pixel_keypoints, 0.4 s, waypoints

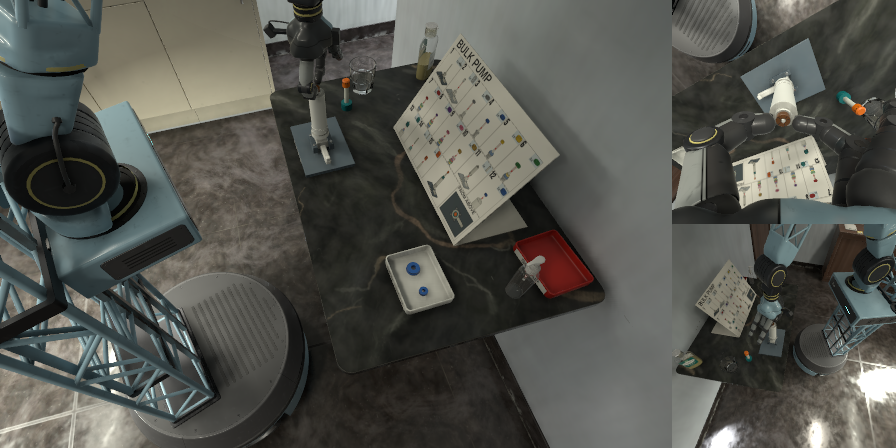R -50 -334 944, 4 55 83, 24 -81 53, 20, tips 0 -23 158, 30 125 157, 0 21 160, -30 123 159. Camera 1551, -4 -55 -83

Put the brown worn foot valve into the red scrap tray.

R474226500478301503480290497t500506500i500501500m500492500r500503497
